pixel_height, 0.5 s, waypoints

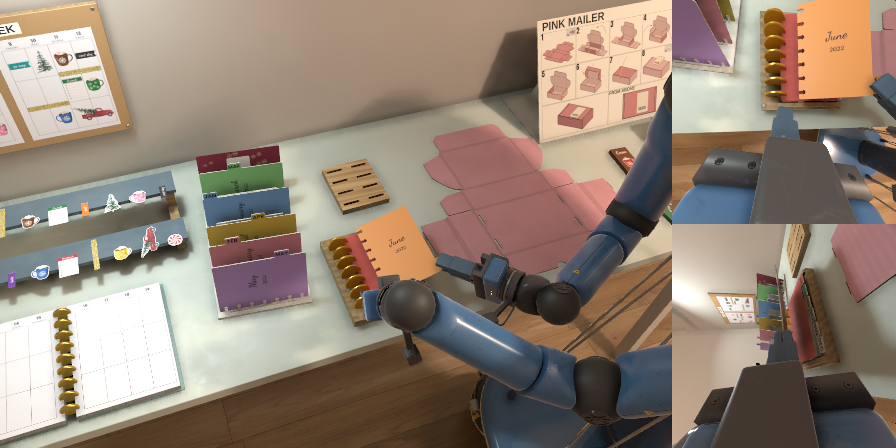R 242 941 699, -82 20 54, 30 95 11, 1. L 112 931 600, -9 82 56, 99 0 17, 0. Base. Camera 1035, 2 77 64, 100 -3 0

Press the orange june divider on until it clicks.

R435267081500500500499 L379280102500500500501 B500500500
